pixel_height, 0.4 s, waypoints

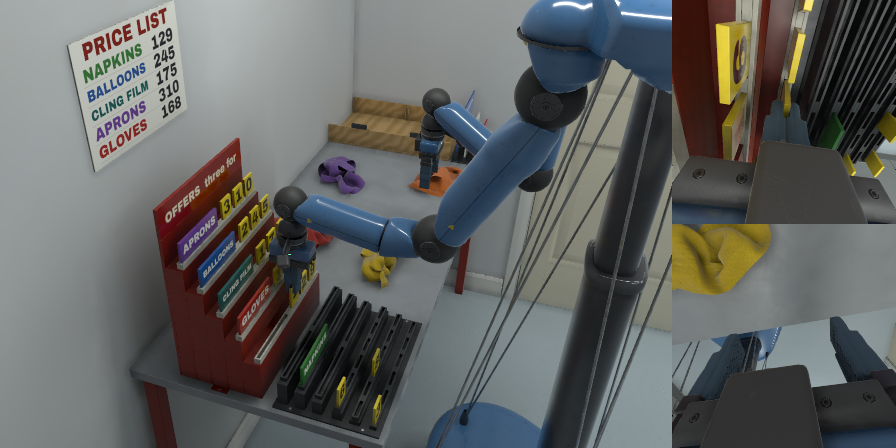R 273 885 1633, 0 100 0, 34 0 94, 94. L -90 938 1192, 0 100 0, 94 0 -34, 5. Base. Camera 1097, 1 54 84, 100 -1 0

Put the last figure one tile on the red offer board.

R428175212 L293289148500500500495 B500500500
